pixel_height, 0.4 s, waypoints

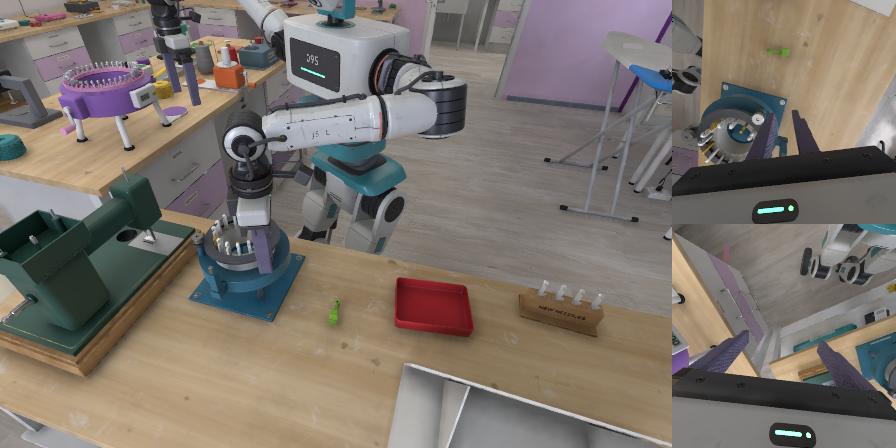R -447 382 1062, 0 100 0, 66 0 -75, 128. L -129 490 479, 0 100 0, 13 0 -99, 30. Base. Camera 685, 1 64 77, 100 -2 0

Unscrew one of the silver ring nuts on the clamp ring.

R185093303500500500500 L230239220500590501500 B500500500
